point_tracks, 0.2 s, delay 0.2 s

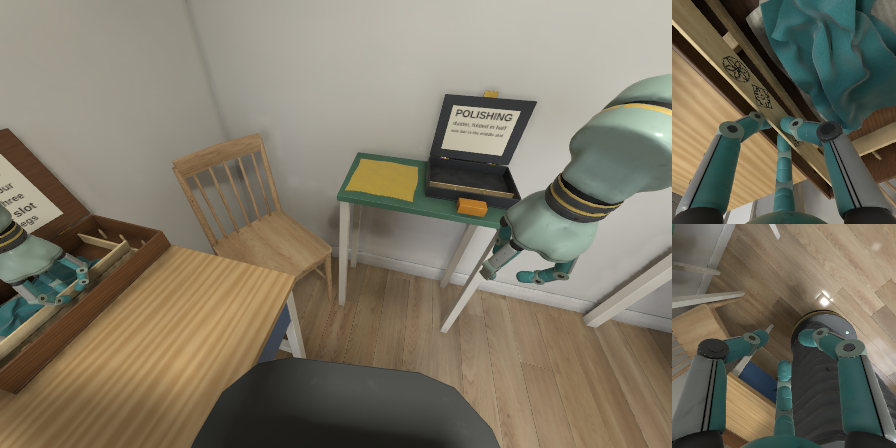R 274 67 407, 2 61 79, -11 79 -60, 40, tips 0 -28 147, 24 14 147, -24 14 147. L -582 143 543, -2 74 68, -93 -27 26, 11, tips 0 4 144, 12 -13 148, -17 -9 147. Base. Camera 551, 0 -73 -68
0: (554.1, 218.6, 0.312)
1: (499.0, 248.7, 0.426)
2: (510.2, 282.1, 0.389)
3: (0.000, -0.028, 0.147)
4: (0.024, 0.014, 0.147)
5: (-0.024, 0.014, 0.147)
10: (18.8, 252.7, 0.462)
11: (60.1, 286.8, 0.547)
12: (69.6, 291.7, 0.539)
13: (0.000, 0.004, 0.144)
14: (0.012, -0.013, 0.148)
15: (-0.017, -0.009, 0.147)
base: (0.000, 0.000, 0.000)

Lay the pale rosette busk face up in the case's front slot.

0: (554.2, 218.5, 0.312)
1: (499.0, 248.6, 0.426)
2: (510.3, 282.3, 0.389)
3: (0.000, -0.029, 0.147)
4: (0.025, 0.014, 0.147)
5: (-0.025, 0.015, 0.147)
10: (22.4, 253.4, 0.461)
11: (63.4, 287.8, 0.545)
12: (69.6, 291.2, 0.540)
13: (0.000, -0.002, 0.140)
14: (0.010, -0.007, 0.146)
15: (-0.014, -0.004, 0.145)
